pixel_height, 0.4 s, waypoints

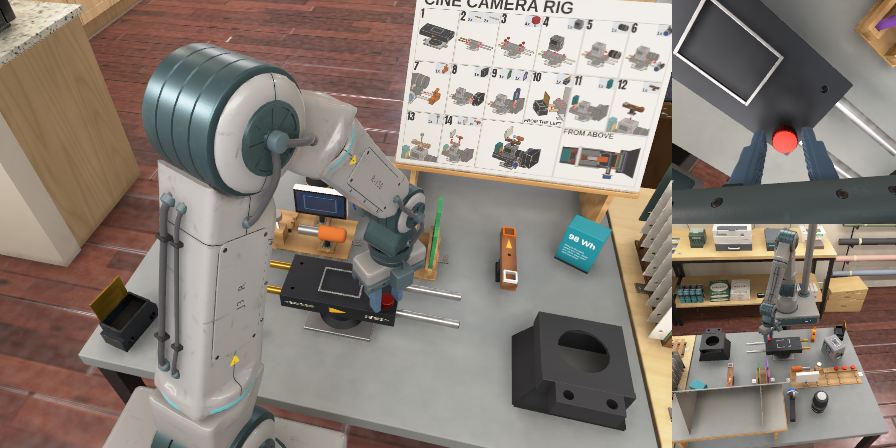R 72 684 500, 0 100 0, 86 0 50, 34. Base. Camera 795, -2 71 71, 100 2 0

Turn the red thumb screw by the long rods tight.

R386297111500387500500 B500500500
